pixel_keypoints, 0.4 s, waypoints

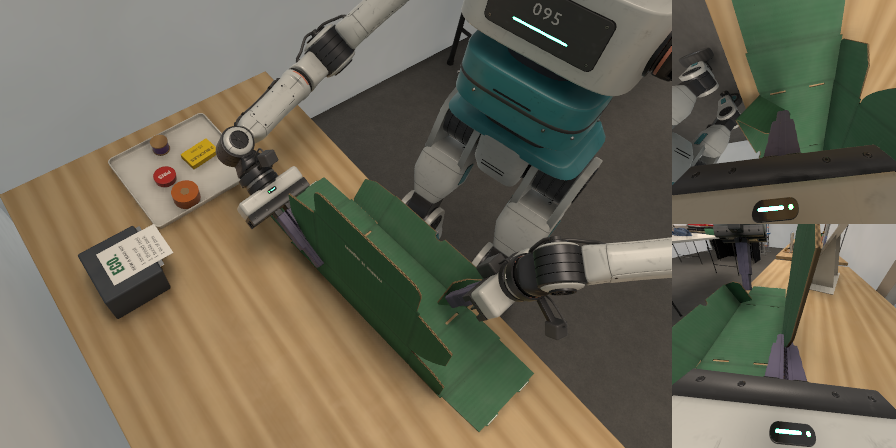R -30 64 999, 60 80 2, -75 58 -32, 3. L 213 134 960, -35 29 89, -75 49 -45, 0. Base. Camera 947, 4 -53 -85

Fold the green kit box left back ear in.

R444473501486546500479554502 L670688425616694433624684433 B500500500
